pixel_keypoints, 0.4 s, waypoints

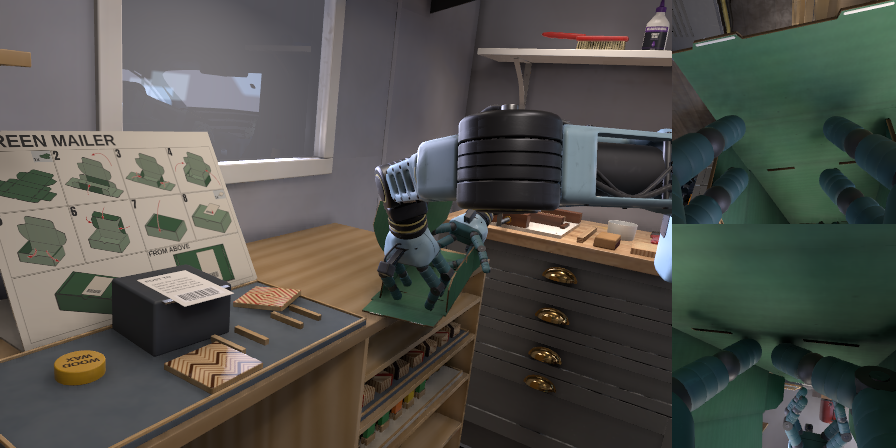R 238 80 1156, -61 65 -45, 77 37 -52, 5, tips 19 -21 131, 19 1 126, -19 91 116, -19 -94 113. L 141 116 917, 19 81 55, -81 -19 56, 45, tips 19 31 131, 19 -31 131, -19 -31 131, -19 31 131. Base. Camera 1226, 8 -97 -22

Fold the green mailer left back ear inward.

R634508501601560501615567498t497503500i500510505m500499501r500500500 L601488580583572552615586554t500500500i500500500m500501500r500501500 B500500500
